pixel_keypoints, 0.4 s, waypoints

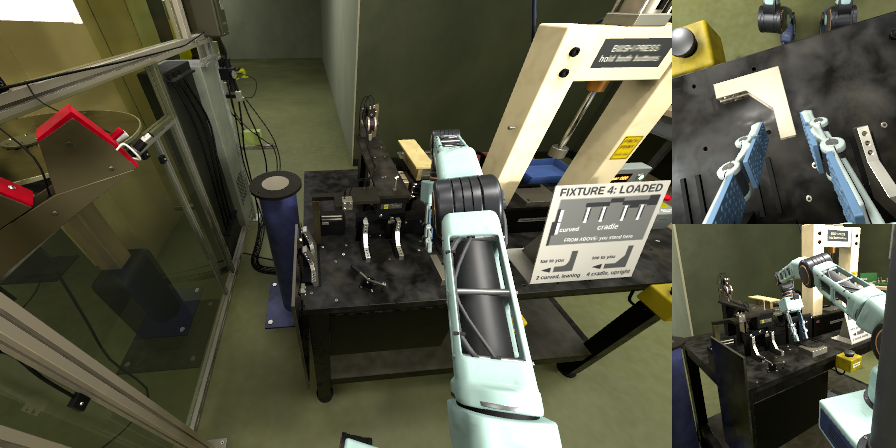R 295 57 758, 3 96 26, -100 5 -6, 41. Base. Camera 611, 0 -76 -65

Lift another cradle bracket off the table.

R601486522608543522588546522 B500500500
